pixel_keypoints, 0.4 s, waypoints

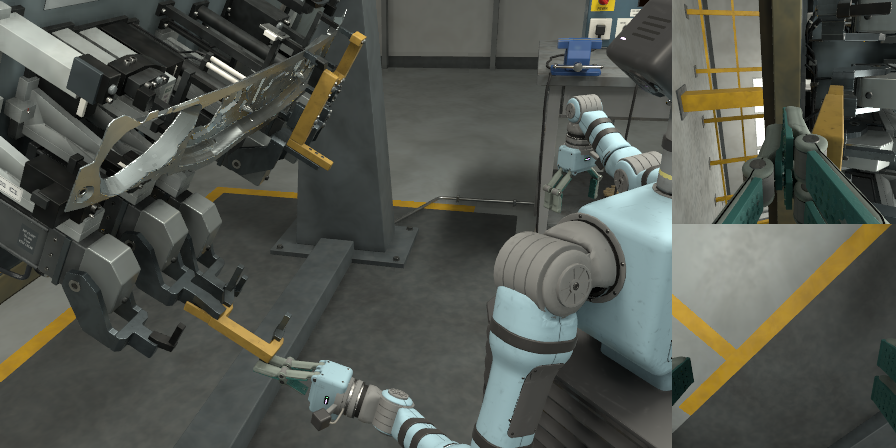R 567 -49 1485, 5 90 43, -88 24 -40, 120. L -122 248 1077, -94 -30 16, 19 -86 -48, 0. Camera 1373, -5 -90 -43

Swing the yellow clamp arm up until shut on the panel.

R741398499756458499714478499 L514714473449667464447680465
